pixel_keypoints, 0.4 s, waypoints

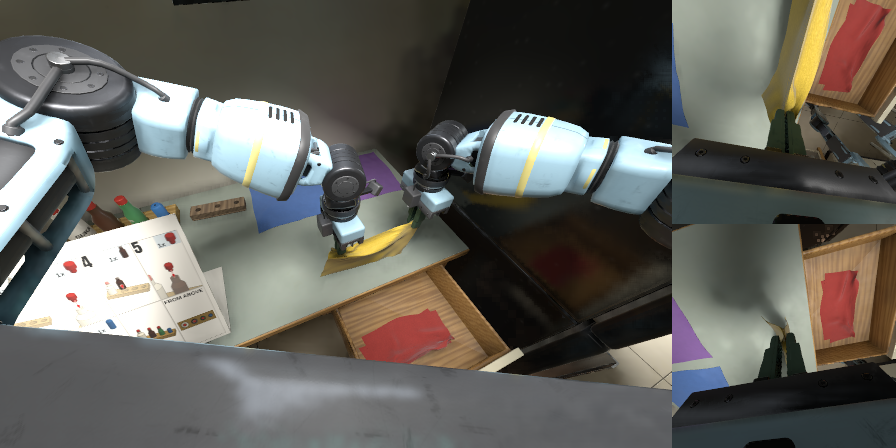R 192 -8 602, 0 64 77, 39 71 -59, 8. L 10 53 554, 1 65 76, 39 70 -60, 2. Base. Head 5 50. Camera 1406, 0 -64 -77

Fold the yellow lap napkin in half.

R610458448590508453596518460 L521503444519561456516552449 B499500500
